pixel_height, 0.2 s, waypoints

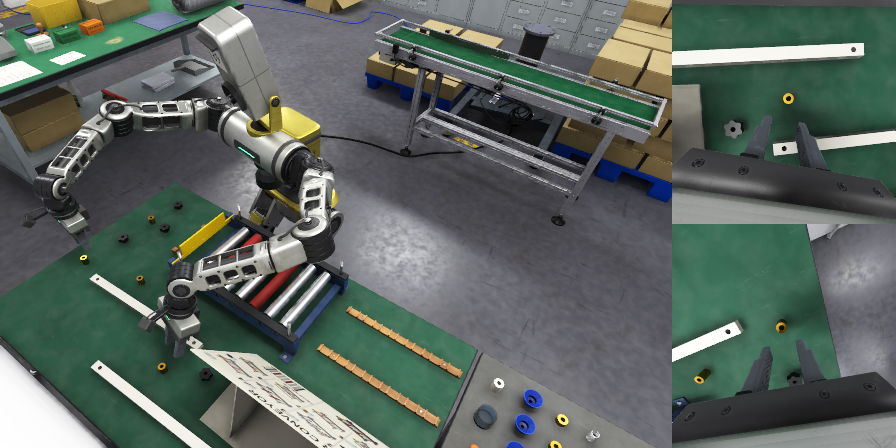R -685 922 802, 0 100 0, -76 0 65, 34. L -340 922 487, -24 94 -22, -66 1 75, 34. Base. Camera 997, 3 71 70, 100 -5 0

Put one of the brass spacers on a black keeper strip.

R082241075 L172347069500500501500 B500500500
